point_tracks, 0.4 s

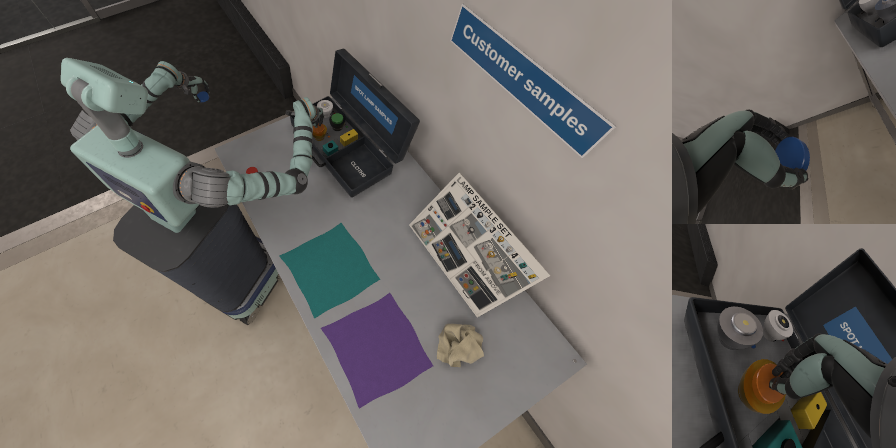R -82 -433 1430, 2 44 90, 47 -79 38, 2, tips 13 32 104, 18 47 106, 4 47 105. L -580 -559 1430, 2 43 90, -48 80 -37, 44, tips 13 -11 104, 18 -67 105, 3 -68 105. Base. Camera 1207, -2 -44 -90
0: (314.1, 102.3, 1.322)
1: (314.9, 125.3, 1.426)
2: (317.5, 121.8, 1.434)
3: (0.013, 0.032, 0.104)
4: (0.018, 0.047, 0.106)
5: (0.004, 0.047, 0.105)
10: (190.5, 71.3, 1.322)
11: (197.2, 99.6, 1.418)
12: (206.5, 90.0, 1.442)
13: (0.013, -0.011, 0.104)
14: (0.018, -0.067, 0.105)
15: (0.003, -0.068, 0.105)
base: (0.000, 0.000, 0.000)

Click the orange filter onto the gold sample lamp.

0: (314.2, 103.9, 1.329)
1: (315.1, 126.7, 1.432)
2: (317.6, 123.2, 1.441)
5: (0.004, 0.046, 0.105)
10: (190.4, 71.3, 1.322)
11: (198.3, 98.4, 1.421)
12: (205.4, 91.0, 1.439)
13: (0.014, -0.028, 0.101)
14: (0.017, -0.057, 0.104)
15: (0.004, -0.062, 0.104)
